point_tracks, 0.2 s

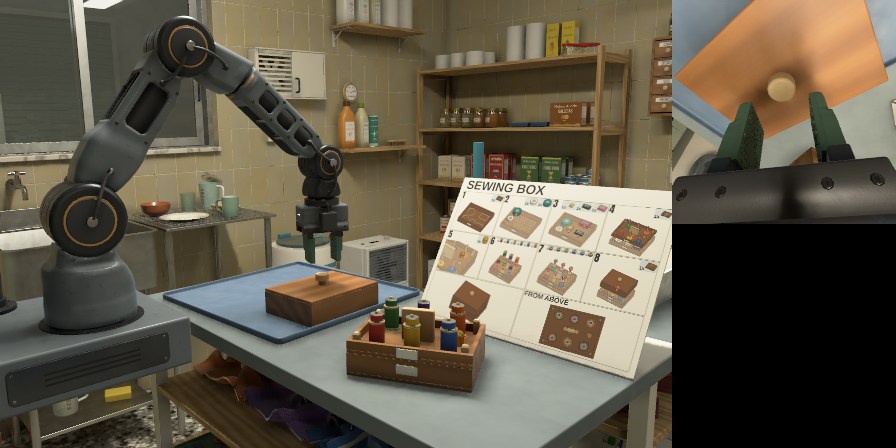R -26 63 1182, 2 99 16, 94 -8 34, 44. Base. Camera 381, -2 -99 -17
0: (320.5, 195.2, 1.162)
1: (307.1, 255.4, 1.171)
2: (336.8, 252.4, 1.193)
base: (0.000, 0.000, 0.000)

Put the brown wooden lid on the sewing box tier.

0: (319.0, 201.8, 1.170)
1: (305.7, 261.7, 1.179)
2: (334.9, 258.4, 1.202)
